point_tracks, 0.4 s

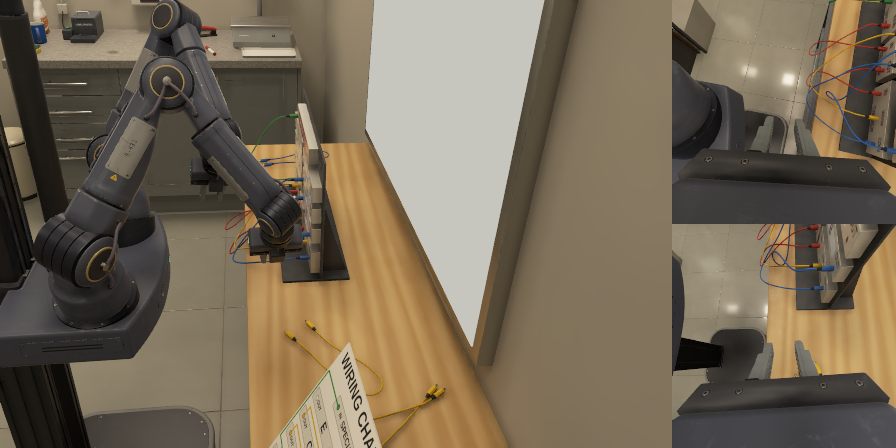R -144 74 1359, -15 42 90, 98 -8 20, 30. L -306 -71 1469, -27 52 81, 95 1 31, 30. Base. Camera 950, 4 -86 -51
0: (274.9, 234.5, 1.252)
1: (260.5, 256.6, 1.354)
2: (282.7, 254.7, 1.364)
10: (215.6, 164.8, 1.372)
11: (220.3, 194.2, 1.477)
12: (199.8, 193.7, 1.461)
base: (0.000, 0.000, 0.000)

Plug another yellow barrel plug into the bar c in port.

0: (274.8, 234.2, 1.252)
1: (260.5, 256.4, 1.355)
2: (282.6, 254.5, 1.365)
10: (215.6, 164.6, 1.373)
11: (220.3, 194.1, 1.478)
12: (199.7, 193.5, 1.462)
base: (0.027, -0.095, -0.001)
